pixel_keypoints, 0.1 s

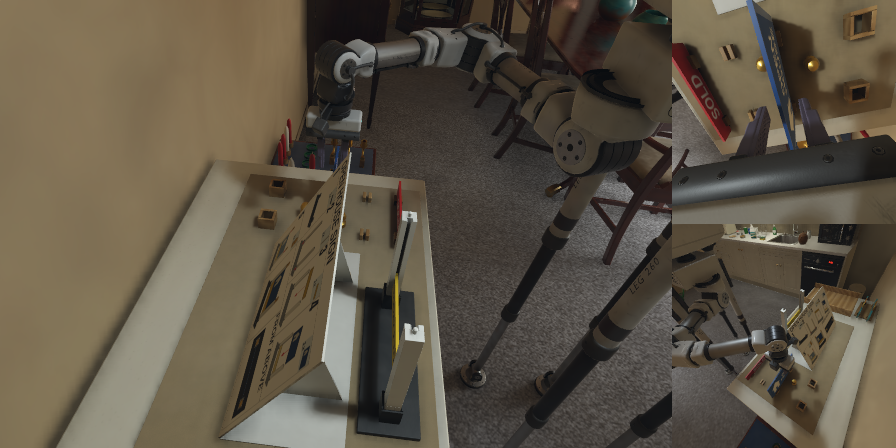R -9 -138 942, -5 74 68, -99 -11 4, 36. Base. Camera 698, 5 -74 -67

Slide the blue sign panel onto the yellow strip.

R498352523507424521483420520
